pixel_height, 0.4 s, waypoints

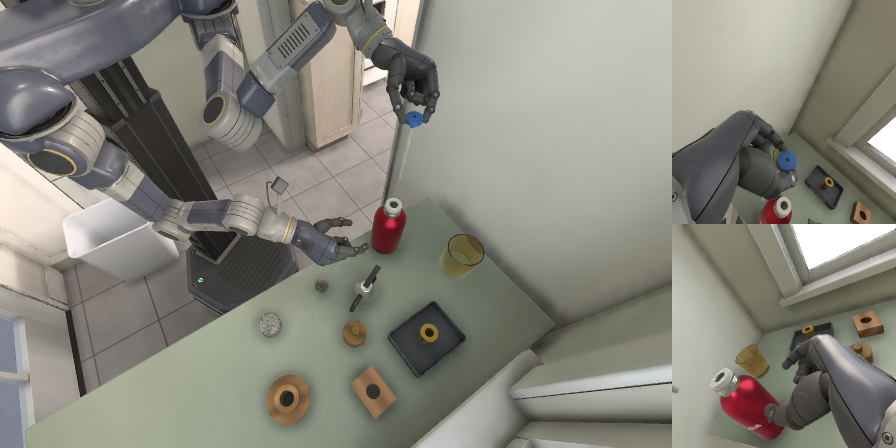R 36 591 340, 79 43 44, 49 -1 -87, 35, tips 15 12 124, 15 81 126, 6 44 74, -10 40 66, -21 39 59. L 135 367 454, 5 60 -80, -100 0 -7, 13, tips 15 -27 124, 15 -65 125, 6 -45 63, -10 -43 56, -22 -42 51. Camera 736, -1 85 53, 100 1 0

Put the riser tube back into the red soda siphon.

R349234115509520484501t500500500i500500500m500500500r500500500l500500500 L411140361500500500487t502480493i503520493m500500500r500500500l500500500
